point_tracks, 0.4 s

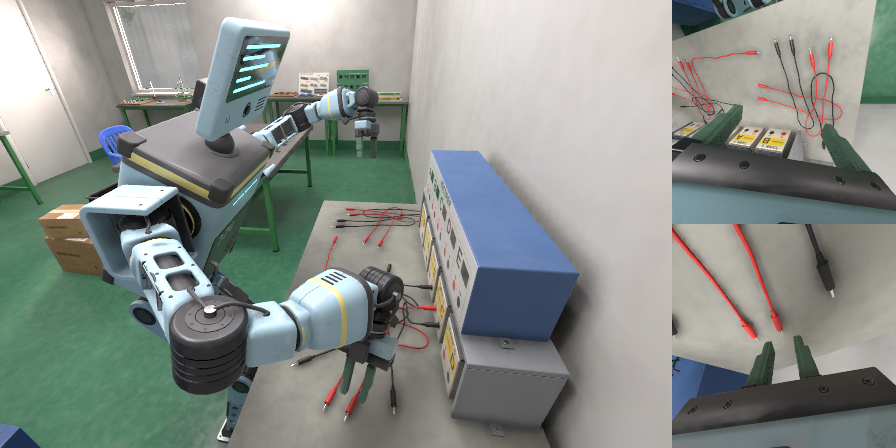R 37 325 604, -22 97 6, 88 23 -43, 28. L 118 -261 1177, 2 98 18, 50 -17 85, 110. Base. Camera 1444, -3 -86 -51
0: (367.8, 331.1, 0.597)
1: (342.9, 384.2, 0.614)
2: (364.9, 395.3, 0.593)
10: (365.9, 121.5, 1.156)
11: (372.7, 154.8, 1.233)
12: (358.4, 154.0, 1.122)
base: (0.000, 0.000, 0.000)

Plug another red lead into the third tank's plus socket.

0: (365.6, 336.2, 0.608)
1: (341.4, 388.7, 0.624)
2: (363.1, 399.5, 0.604)
10: (365.9, 121.5, 1.155)
11: (372.7, 154.7, 1.232)
12: (358.4, 154.0, 1.122)
